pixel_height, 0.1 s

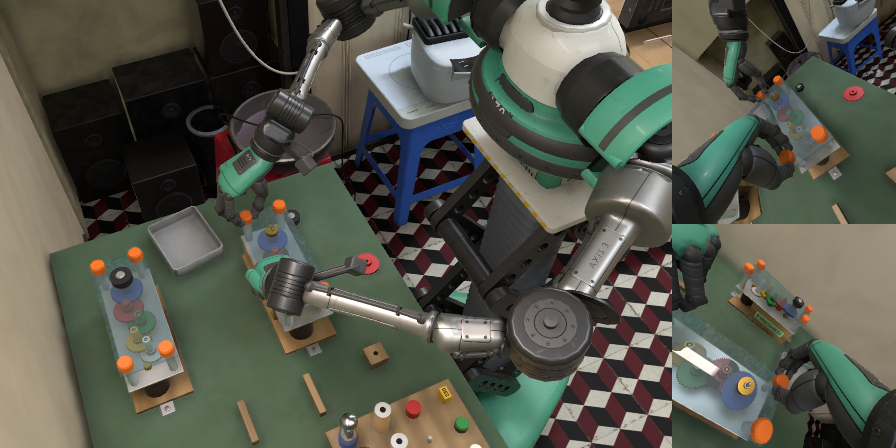R -166 942 794, -1 100 0, -89 0 -46, 14, tips 17 33 123, 24 62 125, 6 63 124, -9 40 61, -21 39 55. L -83 943 607, 1 100 -1, 35 -1 -94, 14, tips 14 -33 124, 24 -62 125, 6 -63 125, -10 -40 60, -21 -40 54. Base. Camera 1085, 0 77 63, 100 0 0

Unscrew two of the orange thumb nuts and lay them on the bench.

R246213143499451500486t501522491i498487495m500489495r500500498l500500498 L287300142500454500486t503479492i498510497m500510496r500499497l500500499
